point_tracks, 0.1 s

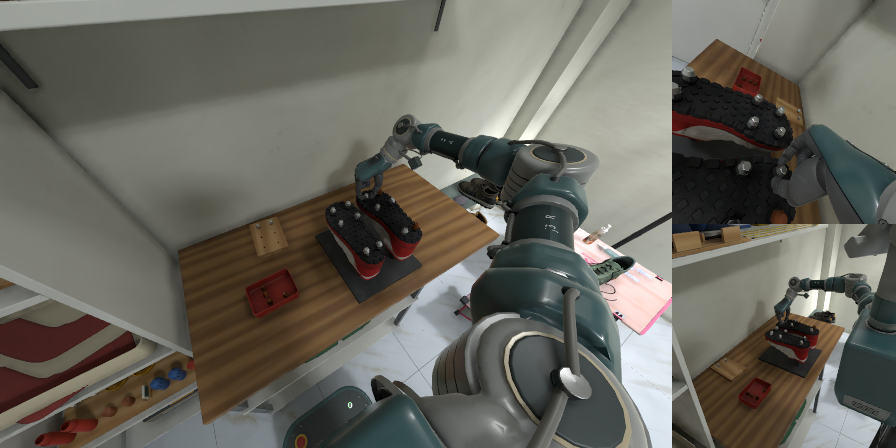R 97 -91 721, 1 66 75, -99 12 -9, 8, tips 15 30 124, 17 61 125, 6 45 62, -10 43 56, -22 42 51. Base. Head -30 49. Camera 680, 0 -65 -76
0: (369.2, 162.6, 0.631)
1: (369.4, 194.3, 0.723)
2: (360.9, 195.2, 0.720)
3: (0.015, 0.030, 0.124)
4: (0.017, 0.061, 0.125)
5: (0.006, 0.045, 0.062)
6: (-0.010, 0.043, 0.056)
7: (-0.022, 0.042, 0.051)
base: (0.000, 0.000, 0.000)
head: (-0.525, 0.855)

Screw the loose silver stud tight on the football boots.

0: (368.8, 162.4, 0.632)
1: (368.7, 192.4, 0.729)
2: (361.0, 196.6, 0.716)
3: (0.015, 0.026, 0.124)
4: (0.016, 0.067, 0.125)
5: (0.006, 0.044, 0.066)
6: (-0.010, 0.042, 0.060)
7: (-0.021, 0.040, 0.053)
